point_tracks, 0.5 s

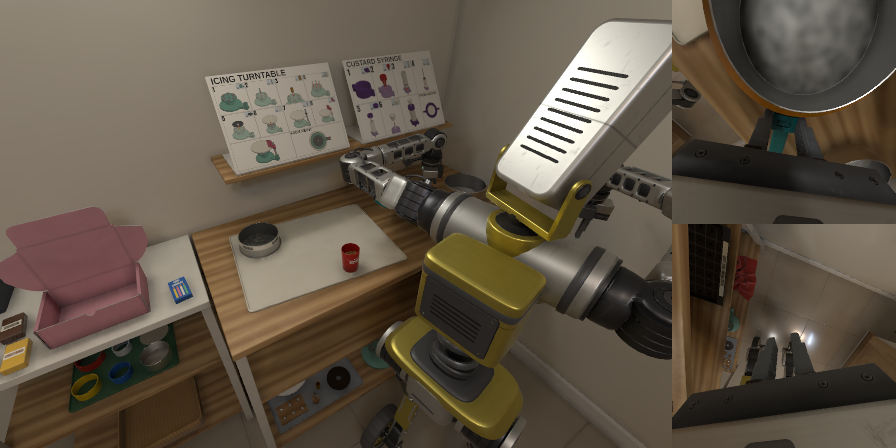R 728 25 963, 2 81 59, 89 26 -39, 20. L 329 -109 1148, 2 81 58, 21 -57 79, 30. Base. Camera 725, -2 -81 -58
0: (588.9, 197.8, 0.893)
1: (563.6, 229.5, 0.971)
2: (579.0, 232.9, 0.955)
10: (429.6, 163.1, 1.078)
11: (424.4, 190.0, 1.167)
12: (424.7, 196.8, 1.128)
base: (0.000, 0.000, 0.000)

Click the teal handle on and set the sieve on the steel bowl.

0: (587.8, 197.3, 0.893)
1: (562.7, 229.0, 0.971)
2: (578.1, 232.5, 0.956)
10: (429.1, 162.9, 1.077)
11: (423.9, 191.7, 1.155)
12: (424.0, 194.5, 1.139)
base: (0.004, 0.000, -0.015)
